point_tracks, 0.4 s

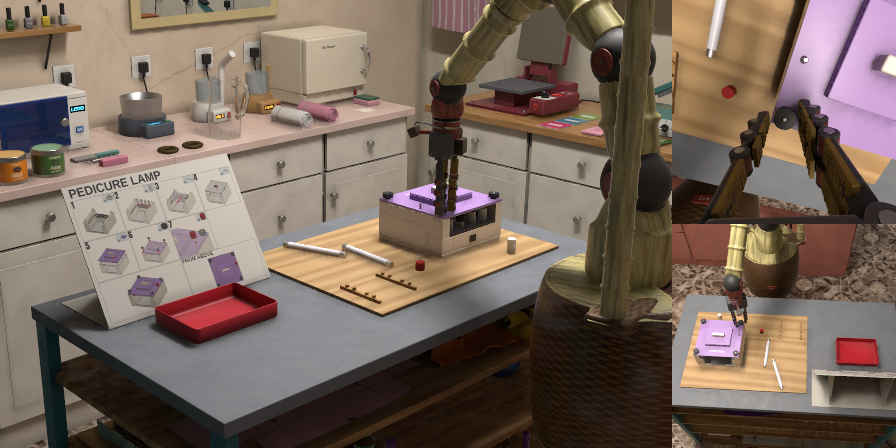R 250 -46 2374, -1 95 32, 45 -29 85, 34. Base. Camera 844, 0 -95 -31
0: (444.1, 153.5, 2.335)
1: (437.7, 206.4, 2.351)
2: (446.0, 200.2, 2.397)
base: (0.000, 0.000, 0.000)

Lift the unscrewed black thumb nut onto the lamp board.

0: (443.9, 153.2, 2.336)
1: (439.0, 205.2, 2.358)
2: (444.8, 200.8, 2.390)
